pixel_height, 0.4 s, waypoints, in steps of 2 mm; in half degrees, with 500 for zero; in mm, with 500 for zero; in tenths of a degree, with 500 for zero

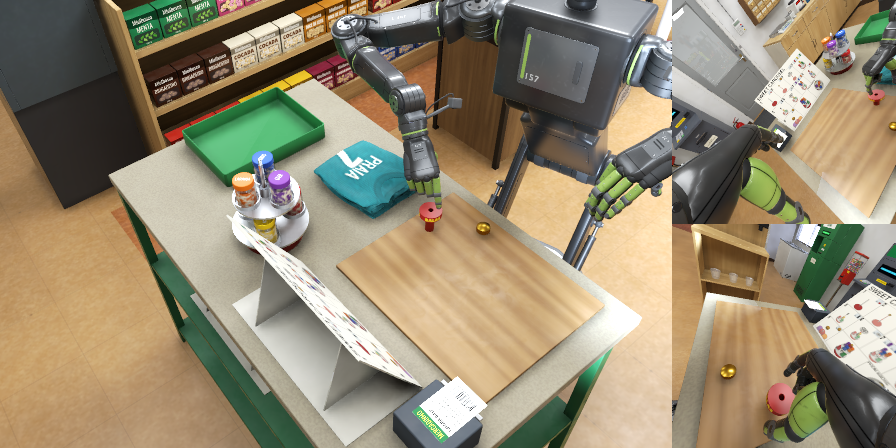R 177 1015 1052, 25 97 0, 1 -1 -100, 46, tips 15 5 125, 15 88 126, 7 43 74, -10 40 66, -21 39 60. L 440 753 747, 0 100 0, 97 -1 23, 96, tips 15 12 123, 21 -106 124, 4 -106 125, -13 -107 122, -28 -104 102. Base. Camera 1955, -4 73 69, 100 6 0

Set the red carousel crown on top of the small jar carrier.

R437193466500499499499t500500500i500499500m500501499r500500500l500500500 B500500500
